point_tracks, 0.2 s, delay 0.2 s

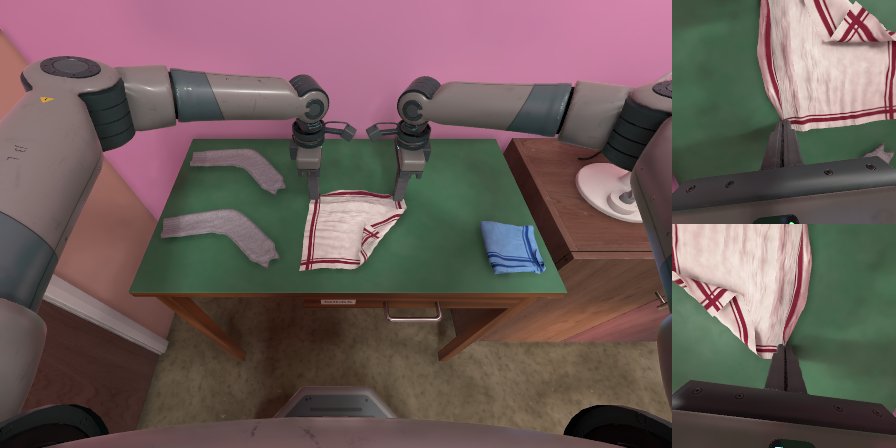R 159 -74 779, 0 61 79, 3 -79 61, 2. L -56 -79 783, 0 61 79, -3 79 -61, 2. Base. Head 0 54. Camera 710, 0 -58 -82
0: (405.7, 157.4, 0.684)
1: (397.4, 197.2, 0.772)
2: (396.6, 191.0, 0.786)
10: (310.4, 155.6, 0.688)
11: (313.1, 195.4, 0.776)
12: (313.7, 189.2, 0.789)
base: (0.000, 0.000, 0.000)
head: (0.001, 0.949)

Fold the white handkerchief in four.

0: (407.9, 153.8, 0.665)
1: (399.2, 195.4, 0.752)
2: (398.3, 188.6, 0.767)
10: (309.1, 151.8, 0.669)
11: (311.9, 193.2, 0.756)
12: (312.6, 186.7, 0.770)
